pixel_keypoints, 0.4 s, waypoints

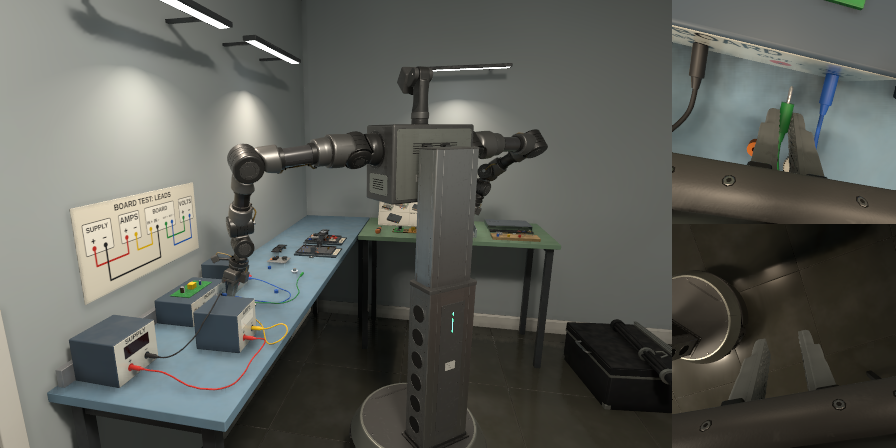R 644 8 2019, -30 90 31, 32 -21 92, 30. L -384 266 1463, -27 92 28, 23 -22 95, 11. Base. Camera 630, -1 -97 -22

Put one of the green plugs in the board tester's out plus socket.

R635469500 L396565494391607491389610498 B500500500
